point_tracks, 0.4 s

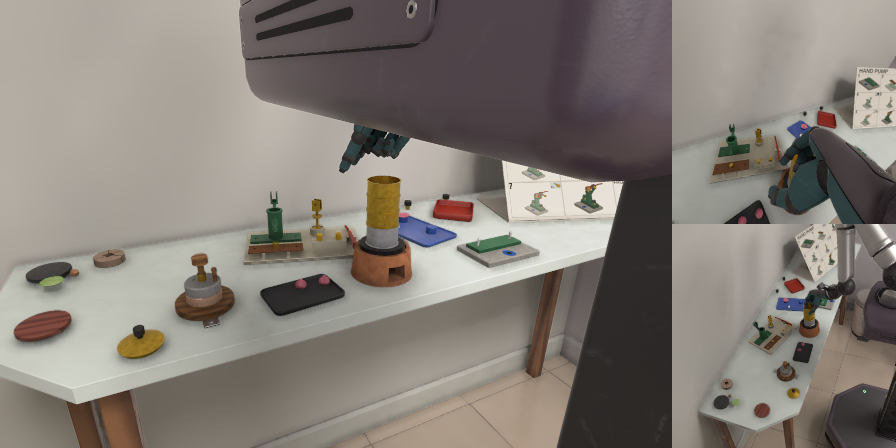R 25 -99 638, -48 73 49, 36 -34 87, 19, tips 15 21 125, 15 68 126, 6 43 74, -10 40 66, -22 39 59. Base. Camera 352, 0 -93 -36
0: (393.2, 90.5, 0.579)
1: (346.7, 161.7, 0.621)
2: (355.1, 156.5, 0.655)
3: (0.015, 0.021, 0.125)
4: (0.015, 0.068, 0.126)
5: (0.006, 0.043, 0.074)
6: (-0.010, 0.040, 0.066)
7: (-0.022, 0.039, 0.059)
base: (0.000, 0.000, 0.000)

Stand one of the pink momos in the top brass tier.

0: (352.2, 145.4, 0.581)
1: (311.3, 211.5, 0.630)
2: (319.4, 205.7, 0.655)
3: (0.015, 0.028, 0.125)
4: (0.015, 0.063, 0.125)
5: (0.006, 0.043, 0.075)
6: (-0.010, 0.039, 0.066)
7: (-0.021, 0.039, 0.059)
